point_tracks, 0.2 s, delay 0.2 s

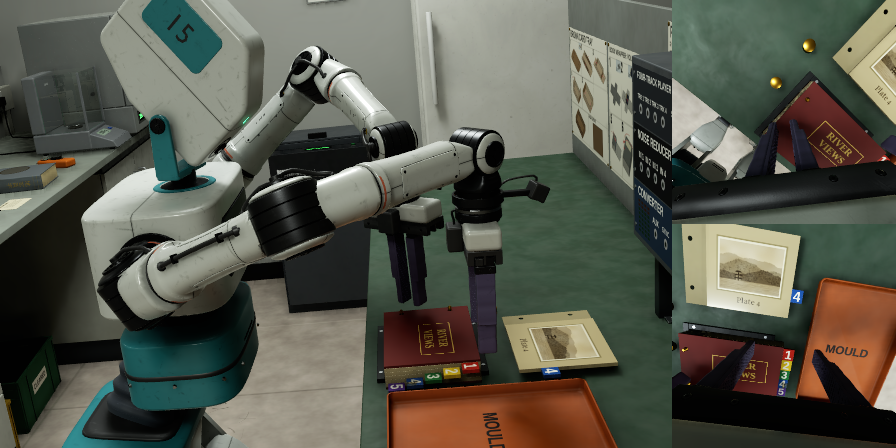R 210 149 1234, 9 95 29, -5 29 -96, 96. L 125 118 1424, 14 95 29, 73 10 -67, 21. Camera 608, -11 -95 -29
0: (478.9, 247.8, 1.200)
1: (478.0, 311.5, 1.289)
2: (487.1, 344.6, 1.179)
10: (402.5, 225.6, 1.389)
11: (420.9, 296.3, 1.410)
12: (401.2, 292.5, 1.438)

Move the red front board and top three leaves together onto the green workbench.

0: (483.8, 244.0, 1.281)
1: (481.2, 304.0, 1.371)
2: (489.8, 334.6, 1.260)
10: (364.3, 248.9, 1.322)
11: (377.5, 324.9, 1.339)
12: (374.0, 316.2, 1.374)
